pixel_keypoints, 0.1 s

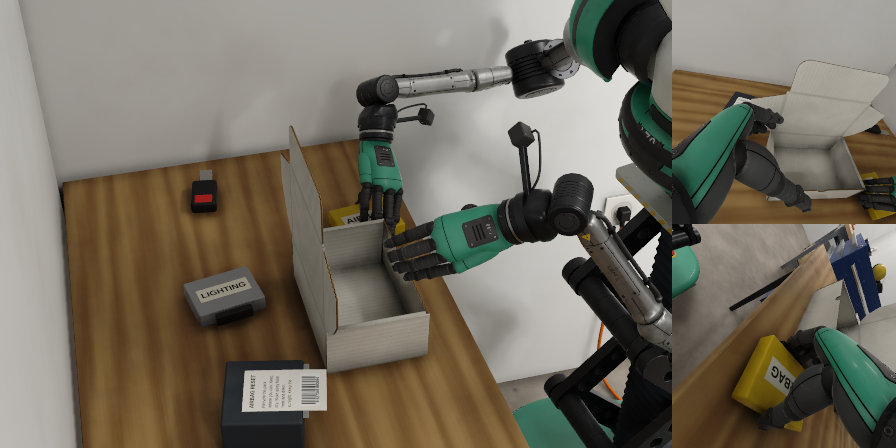R 63 -7 1827, -30 83 47, 35 56 -75, 93, tips 15 -7 124, 21 100 125, 4 101 125, -13 95 121, -28 93 108. L 129 14 1437, -32 10 94, 89 -31 33, 96, tips 15 12 123, 21 -106 124, 4 -106 125, -13 -107 122, -28 -104 102. Base. Camera 1133, -1 -79 -61

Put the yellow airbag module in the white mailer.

R558400498524465495545511501t501534503i499480502m500487500r500495501l500500500 L630500500 B500500500
